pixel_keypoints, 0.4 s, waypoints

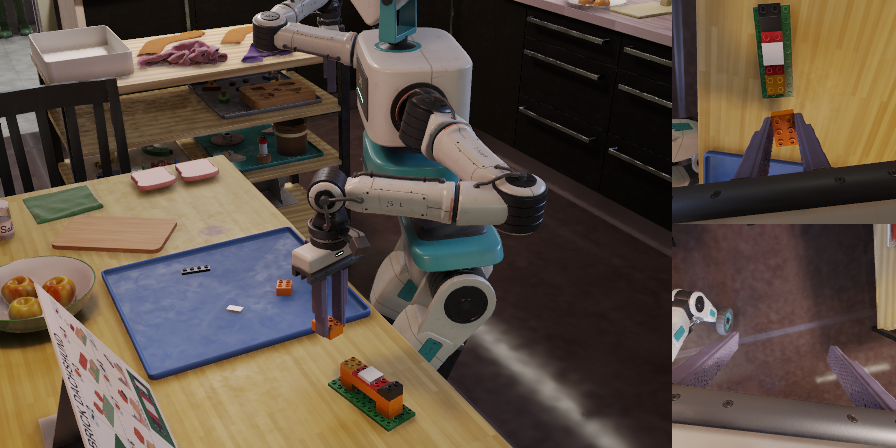R -18 -417 2335, 2 89 46, -9 -46 89, 128. L -10 175 1412, 1 89 46, -72 33 -62, 30. Base. Camera 1682, -2 -89 -46

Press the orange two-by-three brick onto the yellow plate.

R492224500 L514595490510687497519679483 B500500500
